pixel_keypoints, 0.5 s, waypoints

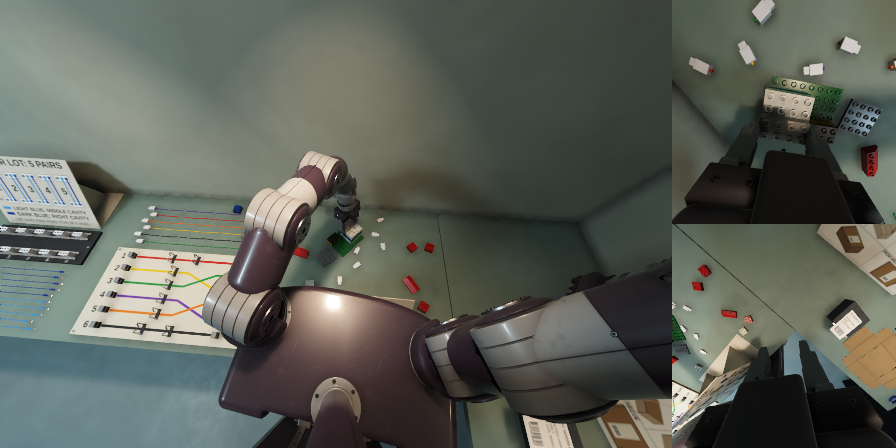R 468 183 497, 1 50 86, 75 57 -34, 42. L 50 1 983, 8 57 81, -72 60 -35, 62. Base. Head 12 60. Camera 926, 0 -50 -87

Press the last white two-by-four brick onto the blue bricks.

R784610499709615500741647500 L510473507505508508517493504 B500500500
